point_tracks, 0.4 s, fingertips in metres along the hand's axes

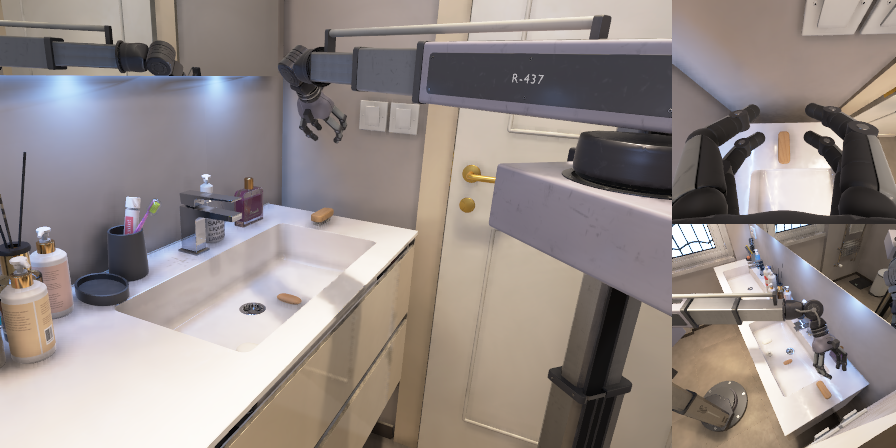R -24 -253 1330, 27 48 84, 91 17 -39, 50, tips 18 -34 146, 18 32 146, -18 32 146, -18 -32 146. Camera 1260, 5 -95 -31
0: (313.1, 101.9, 1.229)
1: (315.2, 130.5, 1.343)
2: (337.9, 132.9, 1.316)
3 thumb: (0.018, -0.034, 0.146)
4 index: (0.018, 0.032, 0.146)
5 middle: (-0.018, 0.032, 0.146)
6 ring: (-0.018, -0.032, 0.146)

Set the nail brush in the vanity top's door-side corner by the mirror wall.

0: (313.4, 101.7, 1.230)
1: (314.9, 130.1, 1.345)
2: (338.9, 132.6, 1.316)
3 thumb: (0.018, -0.035, 0.146)
4 index: (0.018, 0.035, 0.147)
5 middle: (-0.018, 0.035, 0.147)
6 ring: (-0.018, -0.034, 0.147)
